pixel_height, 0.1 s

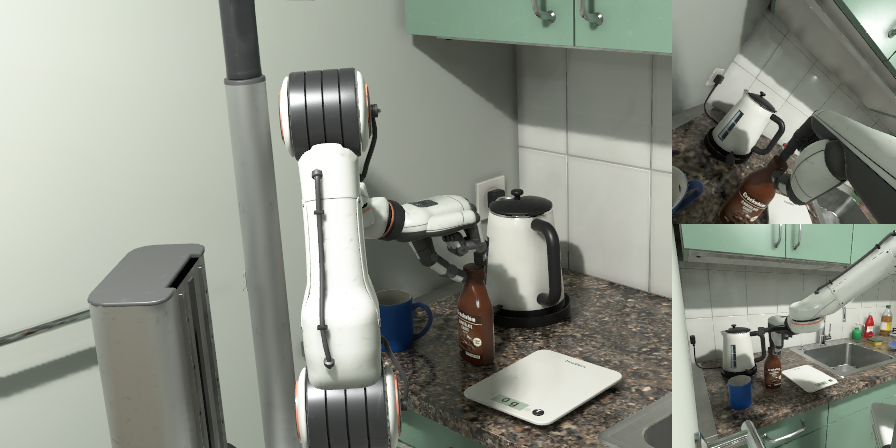R 175 616 1657, 42 88 23, 76 -48 43, 8, tips 22 50 175, 22 94 179, 9 64 90, -14 61 80, -32 60 73. Camera 793, -2 30 95, 100 8 0

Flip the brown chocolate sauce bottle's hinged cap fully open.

R466271169501500498492t503528489i506462486m500500500r500499500l500500500
